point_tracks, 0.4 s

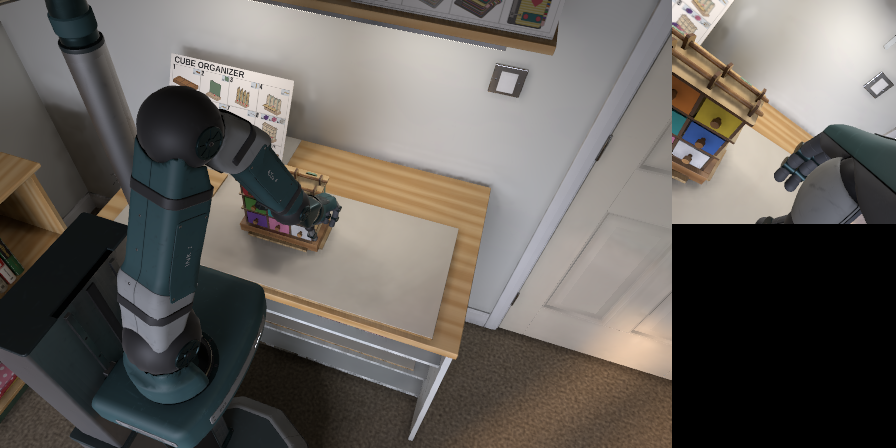R -34 10 1137, 1 61 79, 56 -66 50, 39, tips 15 19 124, 21 74 126, 4 74 126. Base. Camera 1108, 3 -65 -76
0: (318.6, 193.4, 1.042)
1: (312.9, 235.8, 1.122)
2: (327.5, 218.9, 1.152)
3: (0.015, 0.019, 0.124)
4: (0.021, 0.074, 0.126)
5: (0.004, 0.074, 0.126)
base: (0.000, 0.000, 0.000)

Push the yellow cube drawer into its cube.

done
